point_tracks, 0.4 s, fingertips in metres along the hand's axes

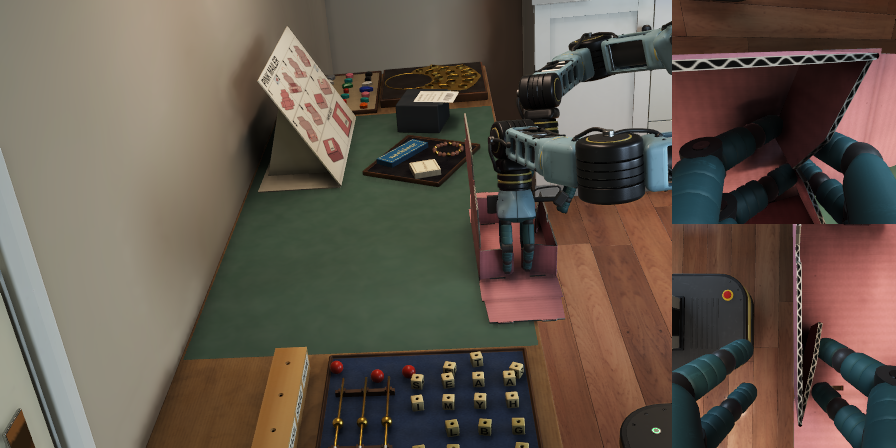R 406 -34 1681, 8 99 10, -99 7 11, 42, tips 18 -29 131, 19 30 132, -19 29 131, -19 -29 131. L 323 69 1555, 6 98 17, -12 17 -98, 0, tips 17 6 131, 19 -8 131, -19 3 124, -19 15 132. Base. Camera 1640, -11 -88 -46
0: (542.2, 143.2, 1.669)
1: (562.2, 204.3, 1.678)
2: (529.2, 206.6, 1.685)
3 thumb: (0.018, -0.029, 0.131)
4 index: (0.019, 0.030, 0.132)
5 middle: (-0.019, 0.029, 0.131)
6 ring: (-0.019, -0.029, 0.131)
10: (514.1, 195.1, 1.535)
11: (516.4, 262.8, 1.545)
12: (515.6, 260.4, 1.565)
13 thumb: (0.017, 0.006, 0.131)
14 index: (0.019, -0.008, 0.131)
15 middle: (-0.019, 0.003, 0.124)
16 ring: (-0.019, 0.015, 0.132)
base: (0.000, 0.000, 0.000)

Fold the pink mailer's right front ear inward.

0: (537.0, 142.9, 1.675)
1: (556.5, 203.8, 1.684)
2: (524.7, 206.1, 1.690)
4 index: (0.019, 0.028, 0.132)
10: (514.0, 199.3, 1.537)
11: (516.8, 266.9, 1.548)
12: (515.9, 264.3, 1.568)
13 thumb: (0.018, -0.004, 0.126)
14 index: (0.019, 0.007, 0.123)
15 middle: (-0.019, 0.007, 0.123)
16 ring: (-0.019, -0.009, 0.123)
